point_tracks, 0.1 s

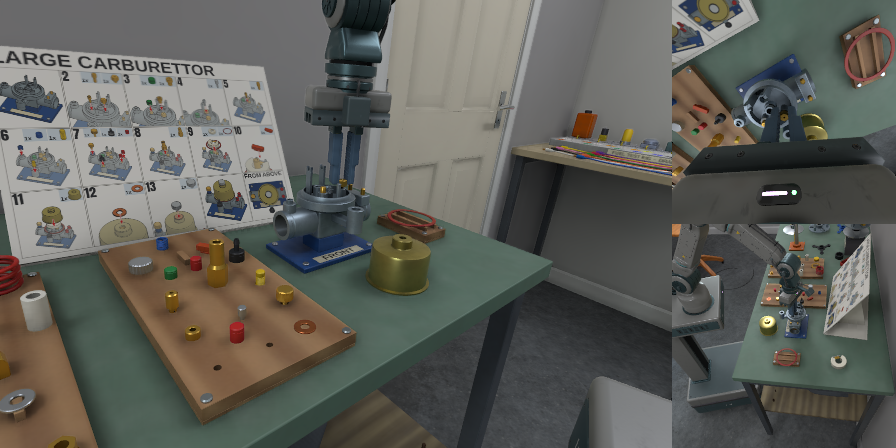R 9 -72 578, -8 93 36, 95 -4 31, 11. Camera 243, 7 -93 -36
0: (348.1, 88.4, 0.535)
1: (330.6, 174.3, 0.573)
2: (350.8, 174.2, 0.583)

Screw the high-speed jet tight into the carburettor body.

0: (349.6, 88.6, 0.535)
1: (332.7, 173.2, 0.580)
2: (351.7, 175.6, 0.576)
